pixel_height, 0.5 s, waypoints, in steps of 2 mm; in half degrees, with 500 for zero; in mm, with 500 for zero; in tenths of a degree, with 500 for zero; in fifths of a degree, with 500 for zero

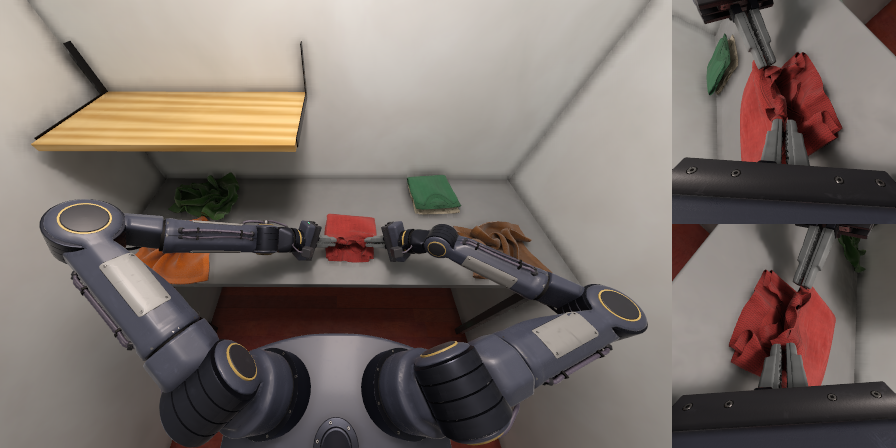R 108 609 399, -71 60 38, -30 -73 61, 5. L -15 609 401, 76 56 33, -31 76 -57, 4. Base. Head 0 52. Camera 1468, 0 79 61, 100 0 0

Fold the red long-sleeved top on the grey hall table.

R368248421509492493502 L330248421508508511502 B500500500 E501499
